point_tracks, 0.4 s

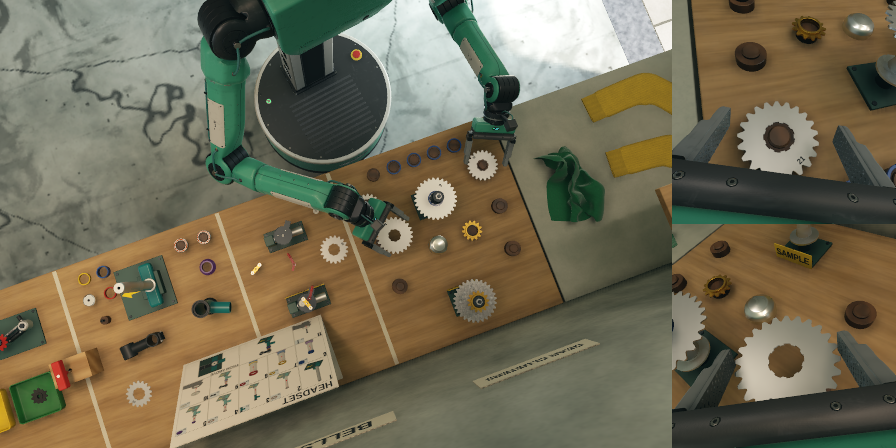R 163 31 1361, 71 41 57, -46 89 -7, 101. L 434 -184 1427, -4 84 54, -100 -5 0, 102. Base. Camera 1457, 0 -9 -100
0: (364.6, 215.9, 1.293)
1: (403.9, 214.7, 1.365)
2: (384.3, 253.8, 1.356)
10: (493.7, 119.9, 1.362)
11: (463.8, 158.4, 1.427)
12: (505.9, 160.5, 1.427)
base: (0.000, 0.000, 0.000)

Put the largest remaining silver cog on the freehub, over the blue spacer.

0: (384.4, 201.2, 1.232)
1: (422.5, 194.5, 1.305)
2: (411.4, 234.8, 1.297)
10: (493.8, 119.8, 1.362)
11: (463.8, 158.3, 1.427)
12: (505.9, 160.4, 1.427)
